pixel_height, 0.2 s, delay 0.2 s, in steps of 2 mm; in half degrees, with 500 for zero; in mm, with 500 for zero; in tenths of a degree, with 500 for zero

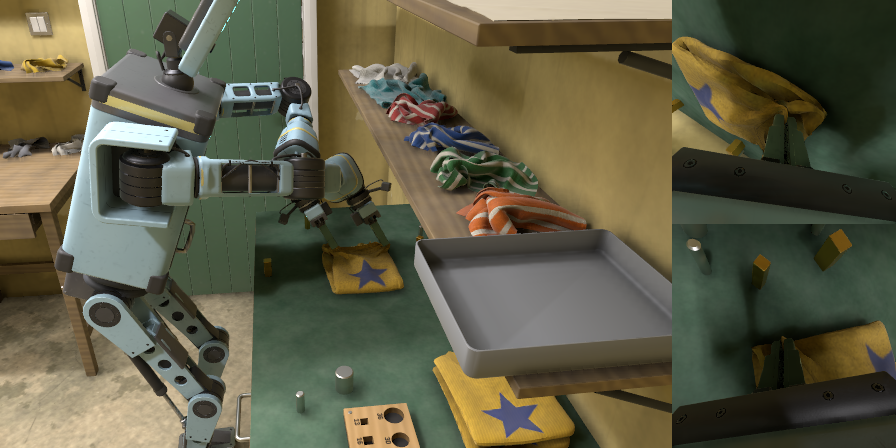R 135 759 1324, 51 81 -29, 10 -39 -91, 3. L -8 760 1312, 51 81 -29, -10 39 92, 3. Base. Camera 1600, 0 47 88, 100 0 0

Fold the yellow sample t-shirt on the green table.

R382241419497500501498 L331244418497500501497 B500500500
